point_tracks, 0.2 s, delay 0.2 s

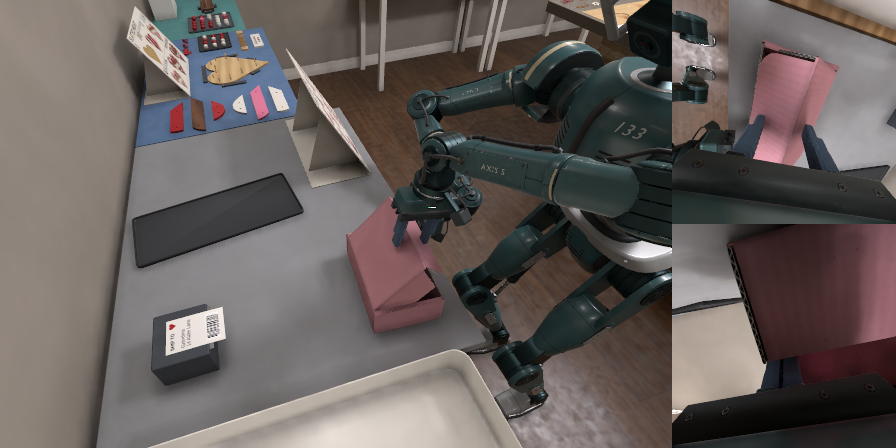R 121 -5 918, -96 24 -11, 25 69 -68, 2. L 154 29 783, -14 72 68, -96 8 -28, 52. Base. Camera 756, -5 -70 -71
0: (432.5, 209.0, 0.931)
1: (384.0, 217.6, 0.925)
2: (387.1, 223.9, 0.910)
10: (428.0, 191.8, 0.702)
11: (393.9, 238.9, 0.773)
12: (425.9, 235.6, 0.794)
base: (0.000, 0.000, 0.000)

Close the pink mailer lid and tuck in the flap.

0: (432.6, 208.9, 0.931)
1: (384.3, 218.3, 0.925)
2: (387.1, 224.0, 0.912)
10: (423.0, 196.7, 0.708)
11: (388.5, 242.9, 0.778)
12: (419.9, 240.3, 0.799)
